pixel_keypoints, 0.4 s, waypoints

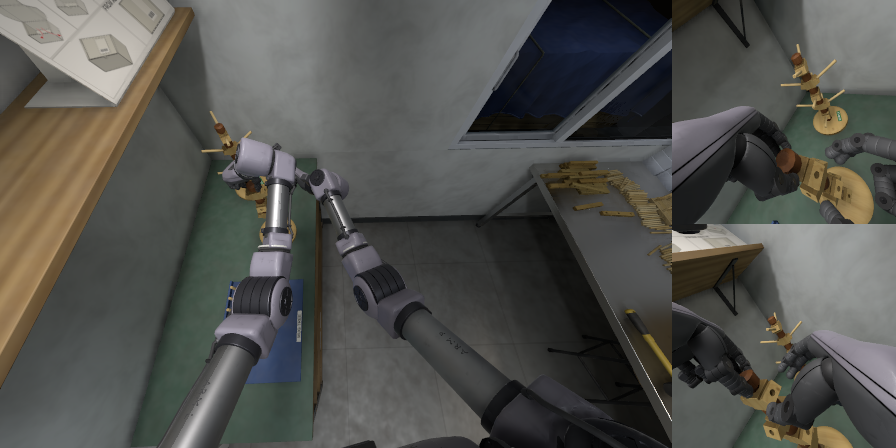R -210 -126 740, -88 39 26, -26 -87 43, 43, tips 15 18 124, 23 76 125, 5 76 125, -11 40 66, -27 38 59. L -268 -122 713, 1 44 90, 87 44 -23, 31, tips 15 -24 124, 23 -70 126, 5 -70 125, -11 -40 64, -27 -37 58. Base. Camera 964, 0 -44 -90

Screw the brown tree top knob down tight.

R466417500t500500500i500500500r500501499l500500500 L400401499420442505410440493t502484496i499510497m500509498r500500500l500499500
